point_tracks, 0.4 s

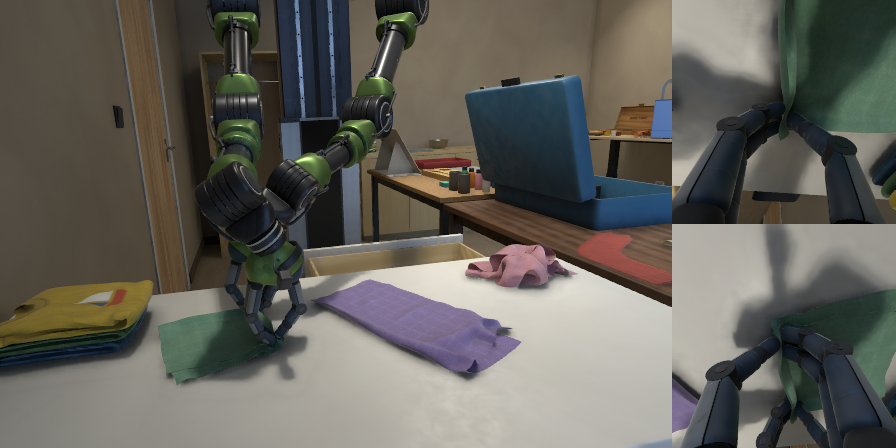R -103 175 686, -7 98 19, -91 2 -41, 0, tips 0 -12 144, 12 5 145, -12 4 146. L -155 151 796, -5 98 19, -91 3 -41, 2, tips 0 11 147, 12 -7 148, -12 -8 148. Base. Camera 1149, -4 -97 -24
0: (273.9, 260.0, 0.664)
1: (277.1, 331.1, 0.690)
2: (265.0, 332.6, 0.682)
3: (0.000, -0.012, 0.144)
4: (0.012, 0.005, 0.145)
5: (-0.012, 0.004, 0.146)
10: (252.8, 241.3, 0.772)
11: (246.0, 304.5, 0.791)
12: (257.5, 303.2, 0.800)
13: (0.000, 0.011, 0.147)
14: (0.012, -0.007, 0.148)
15: (-0.012, -0.008, 0.148)
base: (0.000, 0.000, 0.000)

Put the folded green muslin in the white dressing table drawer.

0: (273.4, 255.5, 0.662)
1: (276.7, 327.0, 0.689)
2: (264.5, 328.5, 0.680)
3: (0.000, 0.010, 0.132)
4: (0.012, -0.012, 0.136)
5: (-0.012, -0.015, 0.136)
10: (251.9, 237.6, 0.770)
11: (245.6, 300.9, 0.789)
12: (256.2, 299.8, 0.798)
13: (0.000, -0.017, 0.131)
14: (0.012, 0.014, 0.137)
15: (-0.012, 0.014, 0.137)
